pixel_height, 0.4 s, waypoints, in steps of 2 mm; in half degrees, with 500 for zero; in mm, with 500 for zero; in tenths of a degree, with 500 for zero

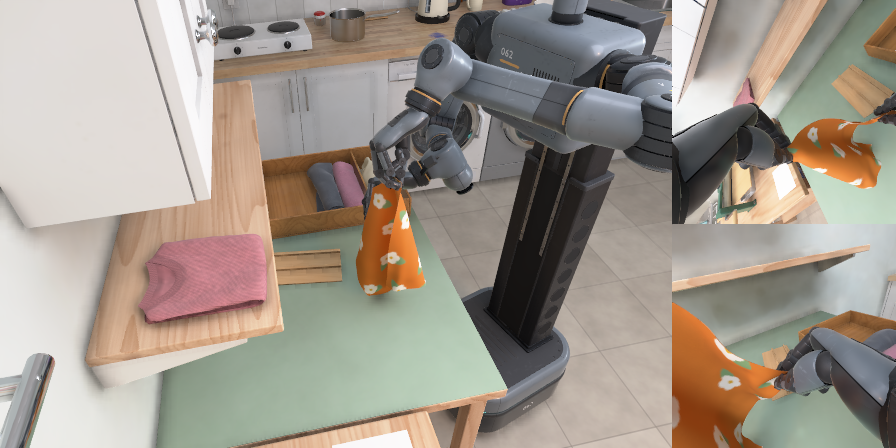R 52 704 868, -43 68 -60, -84 -6 54, 0, tips 16 39 125, 24 51 125, 6 49 126, -14 43 56. L 90 513 736, 12 95 -29, 98 -7 19, 0, tips 16 -42 124, 24 -54 126, 6 -49 124, -14 -43 56. Base. Camera 1699, -3 64 77, 100 5 0

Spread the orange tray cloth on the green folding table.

R372204506516485491500t502519493i499490497m500492496r500500500 L400186589506499496500t503483494i499510497m500506497r500500500 B500500500
